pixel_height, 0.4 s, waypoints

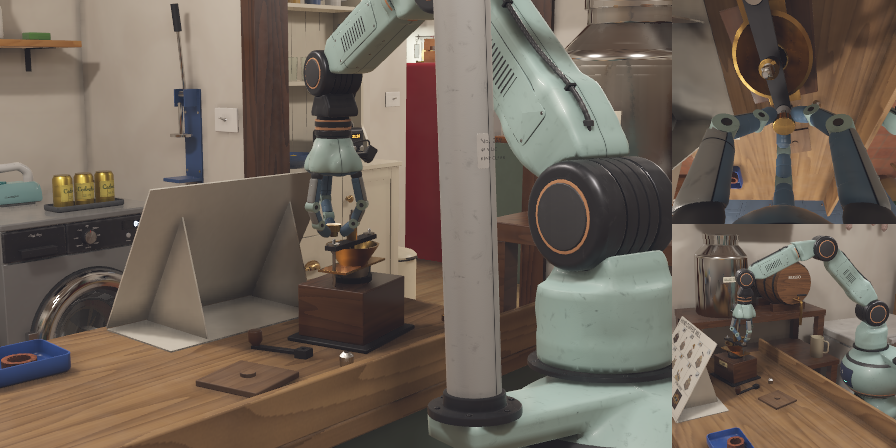R -5 259 1501, 0 100 1, 29 1 -96, 19, tips 0 -18 146, 16 8 146, -16 9 146. Base. Camera 457, 0 17 99, 100 1 0

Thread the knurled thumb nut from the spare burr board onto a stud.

R333232189500500500485t500510495i486492493m513493493 B500500500
